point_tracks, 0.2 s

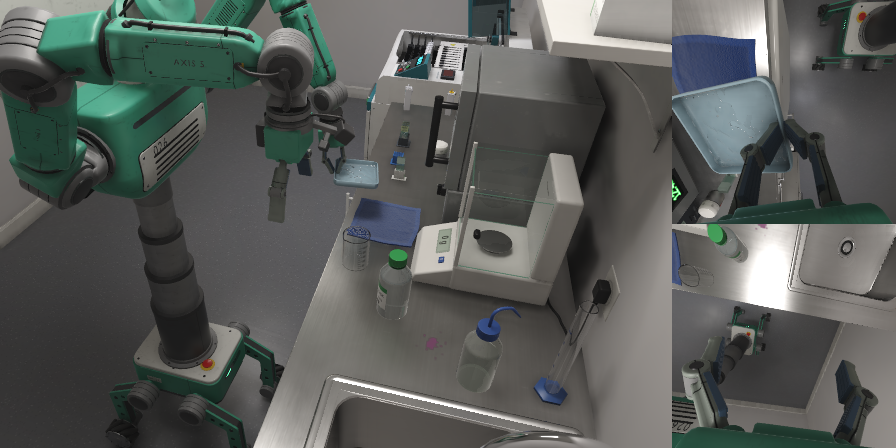R -70 -44 811, -2 79 61, -27 59 -76, 116. L -3 -156 1446, 6 80 60, -100 2 7, 3. Base. Camera 897, 2 -79 -61
0: (288.4, 127.2, 0.737)
1: (304.6, 173.6, 0.863)
2: (275.7, 220.2, 0.759)
10: (331.0, 129.6, 1.374)
11: (329.8, 168.2, 1.447)
12: (337.9, 167.9, 1.445)
base: (0.000, 0.000, 0.000)

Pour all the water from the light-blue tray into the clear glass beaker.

0: (288.2, 127.0, 0.737)
1: (304.4, 173.5, 0.863)
2: (275.5, 220.0, 0.759)
10: (330.8, 129.4, 1.375)
11: (330.2, 168.0, 1.447)
12: (337.2, 167.8, 1.445)
base: (-0.022, -0.054, -0.043)
